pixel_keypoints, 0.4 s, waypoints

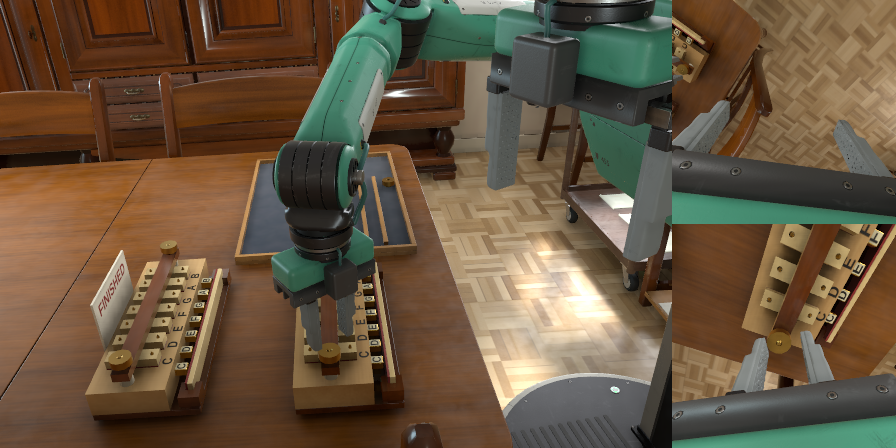R -7 131 726, 6 87 48, 83 -31 46, 35. L 154 -16 403, 6 87 48, 48 40 -78, 110. Base. Camera 576, -6 -88 -48

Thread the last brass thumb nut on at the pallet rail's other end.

R497485578491622564513589580 L751188501810524501658417501 B500500500
